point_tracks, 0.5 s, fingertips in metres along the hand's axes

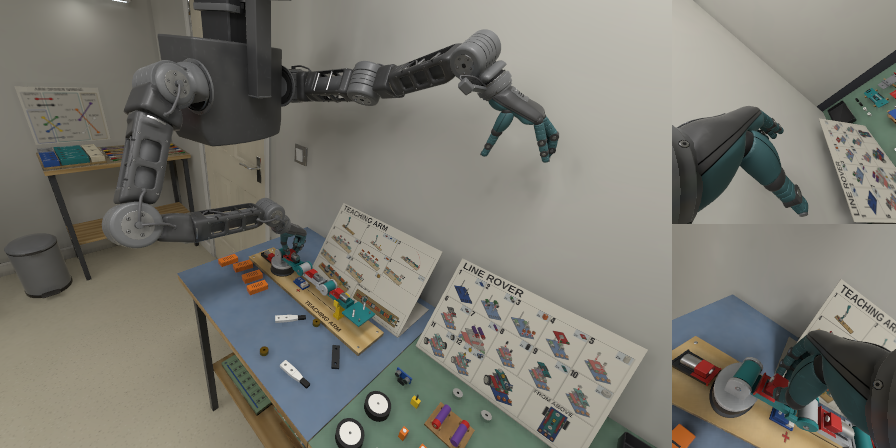R -159 95 1092, -11 85 51, 71 -29 64, 15, tips 15 31 124, 23 62 125, 7 62 125, -10 43 56. L 391 -154 664, 15 79 59, -85 -19 48, 96, tips 15 12 123, 21 -106 124, 4 -106 125, -13 -107 122. Base. Camera 1591, 10 -88 -47
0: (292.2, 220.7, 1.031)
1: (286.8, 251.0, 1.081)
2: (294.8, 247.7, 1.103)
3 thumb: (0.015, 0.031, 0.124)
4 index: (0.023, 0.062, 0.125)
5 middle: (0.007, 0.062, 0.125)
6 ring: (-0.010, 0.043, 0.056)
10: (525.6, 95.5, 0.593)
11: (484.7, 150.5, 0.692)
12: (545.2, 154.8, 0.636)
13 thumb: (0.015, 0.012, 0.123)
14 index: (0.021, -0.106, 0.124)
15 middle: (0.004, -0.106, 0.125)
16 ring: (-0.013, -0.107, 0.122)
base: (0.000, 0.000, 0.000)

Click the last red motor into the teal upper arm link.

0: (291.3, 223.3, 1.036)
1: (288.0, 252.6, 1.091)
2: (292.6, 250.6, 1.104)
3 thumb: (0.018, 0.055, 0.114)
4 index: (0.021, 0.049, 0.121)
5 middle: (0.006, 0.050, 0.120)
10: (525.6, 95.4, 0.593)
11: (484.7, 150.5, 0.692)
12: (545.2, 154.8, 0.636)
